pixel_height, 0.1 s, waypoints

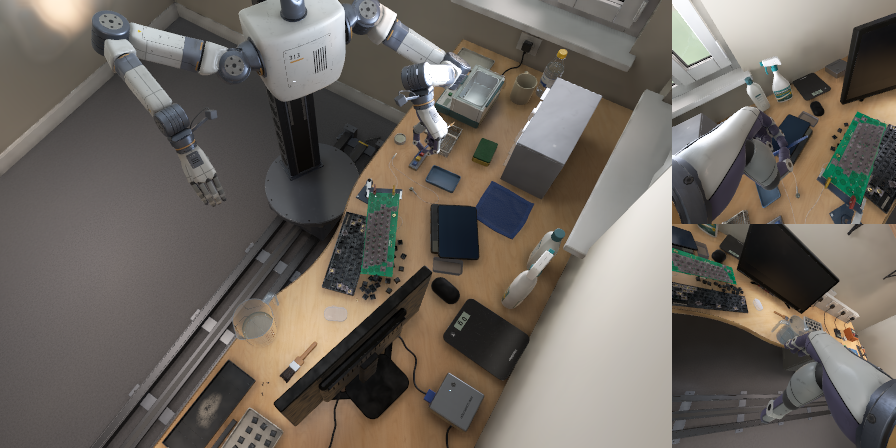R -401 1244 776, 0 100 0, 54 0 -84, 96, tips 15 -12 123, 21 106 124, 4 106 125, -13 107 122, -28 104 102. L 216 1249 878, -23 94 -26, -76 -1 65, 0, tips 17 -38 106, 19 -52 108, 7 -45 62, -10 -43 56, -22 -42 51. Base. Camera 1568, -3 89 46, 100 3 0

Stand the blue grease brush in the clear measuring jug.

R212183324500499500500t500500500m500500500r500500500 L410155322497501502501t502490494i502510492m500501501r500500500l500500500 B500500500
